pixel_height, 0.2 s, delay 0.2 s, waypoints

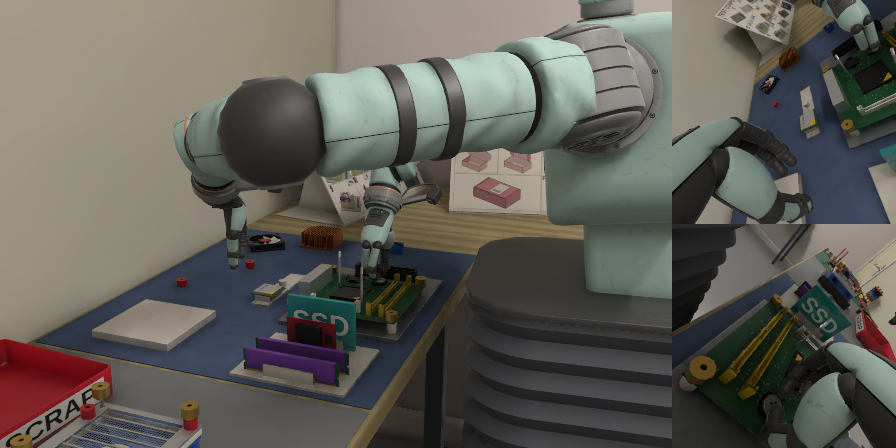R 67 415 1128, 1 100 -1, -43 0 -90, 4, tips 15 26 91, 16 49 92, 5 36 62. L -141 319 962, 0 100 0, 6 0 -100, 28, tips 13 -19 105, 20 -60 106, 6 -59 105. Base. Camera 449, 0 27 96, 100 0 0

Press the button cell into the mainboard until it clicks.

R377278032501500500496t500502500i500495500m500500500 L234255130500500500501t500501500i500500500m500500500 B500500500
